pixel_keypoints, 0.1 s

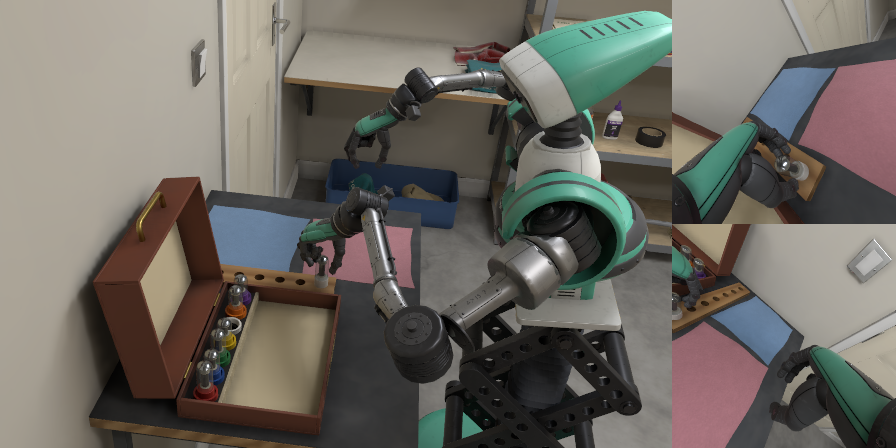R 75 -147 1657, -6 84 53, -100 -7 1, 36, tips 15 21 124, 24 72 125, 6 72 125, -10 40 66, -22 39 60. L -28 84 1478, -6 84 53, 80 36 -47, 37, tips 14 -21 124, 23 -72 125, 6 -72 125, -10 -40 66, -21 -39 60. Base. Camera 931, 6 -84 -53

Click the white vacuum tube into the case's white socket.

R535337500543408500517405500t500500500i501501500m500500500r500500500l501500500 L489486500495564501476551499t501496500i500504500m500505500r500500500l500500500 B500500500
